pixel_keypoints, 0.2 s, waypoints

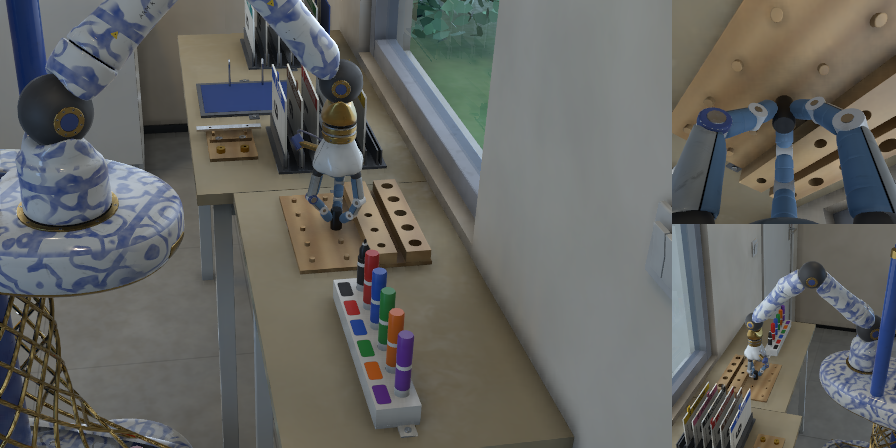R 1 -20 1730, -3 87 50, 91 -18 38, 15, tips 0 -16 146, 13 7 146, -14 8 146. Base. Camera 867, 3 -87 -49

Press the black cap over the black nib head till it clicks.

R501391500494483501504480498t500510495i487493493m513491493 B500500500
